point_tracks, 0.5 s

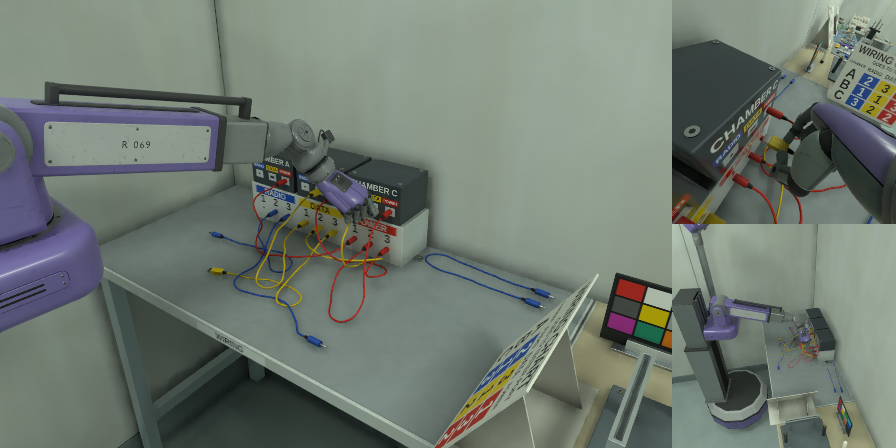R 48 -12 1193, 15 67 72, 84 30 -46, 0, tips 18 34 105, 19 60 104, 7 33 70, -8 29 64, -17 31 57. Base. Camera 1423, -2 -89 -46
0: (349.5, 177.8, 1.106)
1: (352.9, 216.4, 1.197)
2: (360.6, 219.1, 1.188)
3: (0.018, 0.034, 0.105)
4: (0.019, 0.060, 0.104)
5: (0.007, 0.033, 0.070)
6: (-0.008, 0.029, 0.064)
7: (-0.017, 0.031, 0.057)
base: (0.000, 0.000, 0.000)

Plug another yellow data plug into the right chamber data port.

0: (350.4, 179.4, 1.113)
1: (355.8, 217.1, 1.204)
2: (363.2, 220.1, 1.194)
3: (0.019, 0.039, 0.102)
4: (0.020, 0.056, 0.102)
6: (-0.008, 0.029, 0.063)
7: (-0.017, 0.031, 0.059)
